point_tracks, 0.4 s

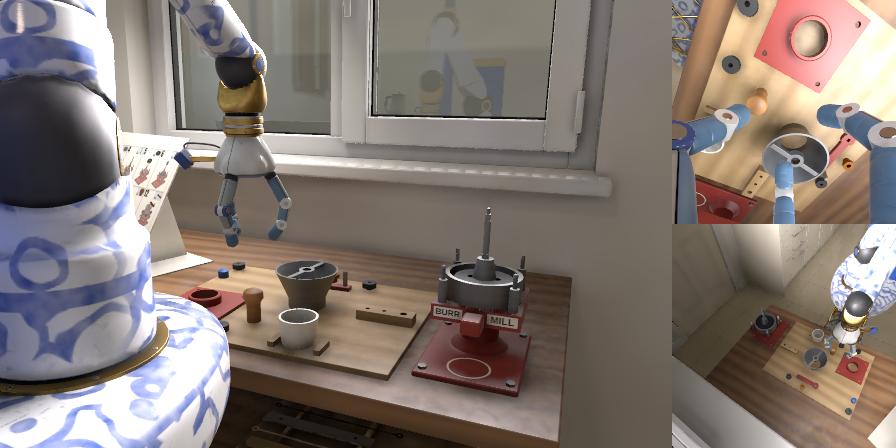R -139 12 868, 0 98 22, 39 -20 90, 64, tips 0 -41 147, 34 20 147, -34 20 147. Camera 352, 0 -97 -23
0: (243.5, 153.7, 0.841)
1: (231.3, 236.7, 0.830)
2: (259.9, 225.0, 0.906)
3: (0.000, -0.041, 0.147)
4: (0.034, 0.020, 0.147)
5: (-0.034, 0.020, 0.147)

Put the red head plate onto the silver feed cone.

0: (203.2, 183.9, 0.874)
1: (190.7, 264.2, 0.863)
2: (221.4, 250.3, 0.940)
3: (0.000, -0.041, 0.146)
4: (0.035, 0.020, 0.147)
5: (-0.035, 0.020, 0.147)
